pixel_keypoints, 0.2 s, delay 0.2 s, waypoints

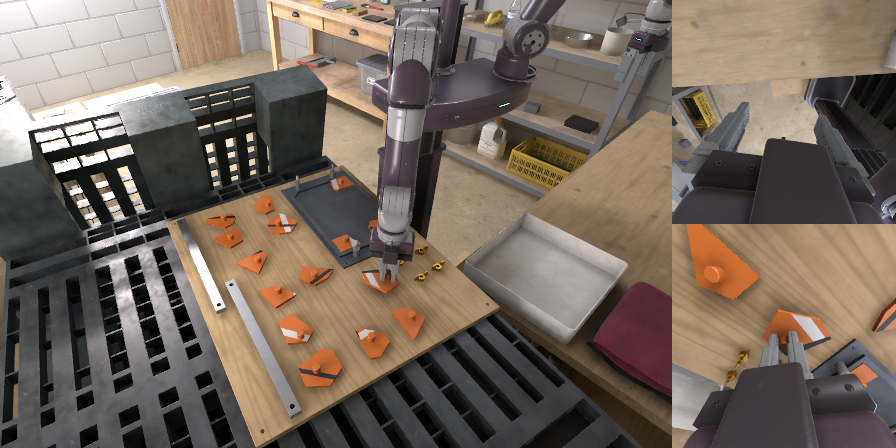R 125 119 962, 1 77 64, -98 -11 14, 15. L 899 -455 1227, 2 76 65, -89 30 -33, 94. Base. Camera 1672, -1 -76 -65

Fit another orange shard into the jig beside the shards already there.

R544452524545512524538512521 L812213501781281500805271501 B500500501
